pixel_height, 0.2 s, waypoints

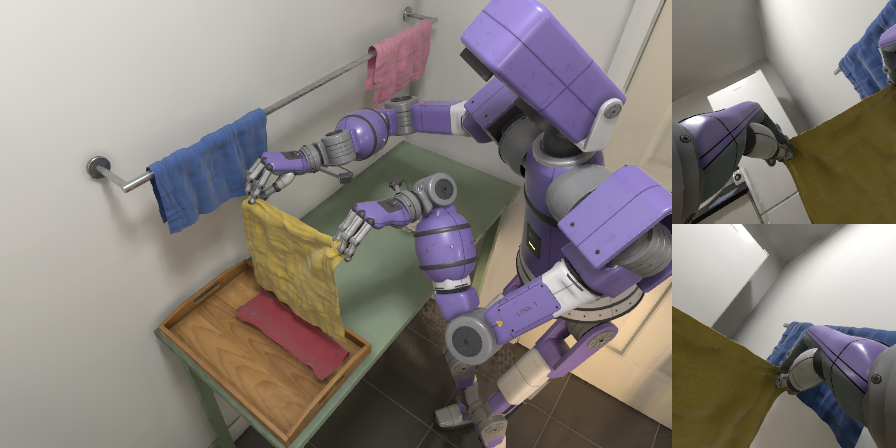R -188 620 764, -67 64 -38, -56 -77 -31, 0, tips 15 40 125, 22 52 126, 4 49 126, -12 47 122. L -5 620 611, -66 64 -40, 50 77 41, 0, tips 16 -45 125, 22 -56 127, 3 -48 125, -12 -47 122. Base. Camera 972, -1 68 74, 100 2 0

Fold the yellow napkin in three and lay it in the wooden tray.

R254197352t501517494i498489496m501494497r500501500 L340247352499500500500t501483494i499513495m502505498r500500500 B500500500
